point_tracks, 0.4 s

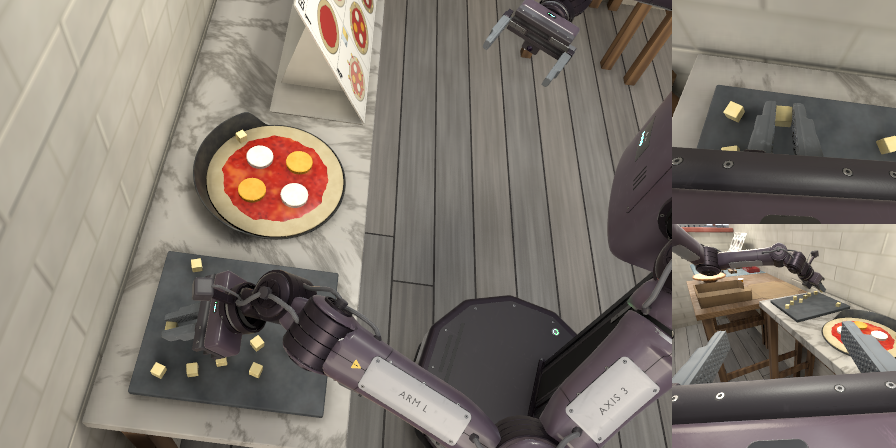R 318 -285 1028, -58 70 -42, -80 -58 15, 110. L -241 152 877, -84 26 48, 4 -85 53, 15. Base. Camera 905, 9 -52 -85
0: (547.7, 20.2, 1.078)
1: (550.1, 78.9, 1.018)
2: (486.5, 39.0, 1.038)
10: (233.6, 310.4, 0.819)
11: (174.7, 314.4, 0.886)
12: (170.2, 336.8, 0.868)
base: (0.000, 0.000, 0.000)

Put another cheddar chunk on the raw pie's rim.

0: (547.8, 20.2, 1.078)
1: (550.1, 78.9, 1.019)
2: (486.5, 38.9, 1.038)
10: (233.9, 307.9, 0.819)
11: (175.0, 313.5, 0.885)
12: (171.0, 333.3, 0.869)
